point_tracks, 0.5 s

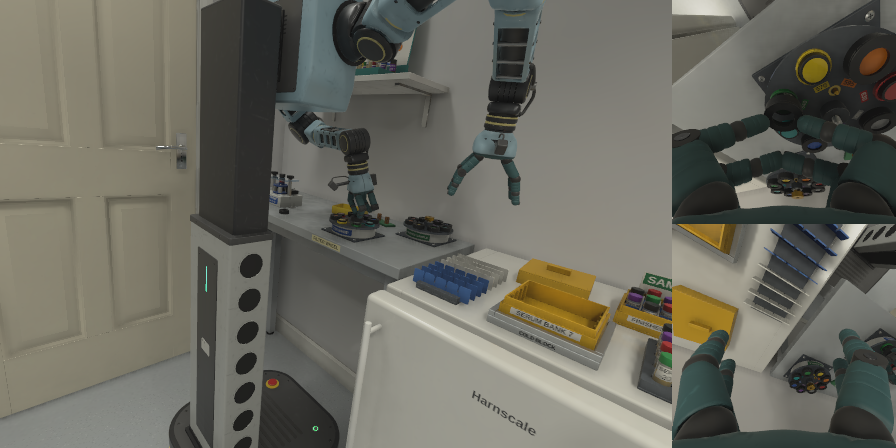R 325 -71 739, -7 91 41, -96 -18 24, 112, tips 19 -66 131, 19 66 131, -19 66 131, -19 -66 131. L 82 -18 974, 15 94 31, -24 -27 93, 23, tips 19 19 108, 19 -20 109, -19 -7 103, -19 4 102. Base. Camera 1130, 11 -96 -25
0: (495.8, 136.1, 0.690)
1: (513.6, 195.7, 0.723)
2: (450.7, 186.5, 0.754)
3: (0.019, -0.066, 0.131)
4: (0.019, 0.066, 0.131)
5: (-0.019, 0.066, 0.131)
6: (-0.019, -0.066, 0.131)
10: (358.1, 176.7, 0.937)
11: (360.9, 215.2, 0.994)
12: (365.5, 218.9, 0.954)
13: (0.019, 0.019, 0.108)
14: (0.019, -0.020, 0.109)
15: (-0.019, -0.007, 0.103)
16: (-0.019, 0.004, 0.102)
base: (0.000, 0.000, 0.000)

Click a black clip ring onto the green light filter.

0: (495.7, 136.0, 0.690)
1: (513.6, 195.7, 0.723)
2: (450.7, 186.6, 0.754)
10: (356.8, 181.0, 0.941)
11: (360.4, 219.7, 0.991)
12: (363.5, 222.3, 0.964)
13: (0.019, 0.006, 0.100)
14: (0.019, 0.000, 0.093)
15: (-0.019, -0.003, 0.099)
16: (-0.019, 0.001, 0.100)
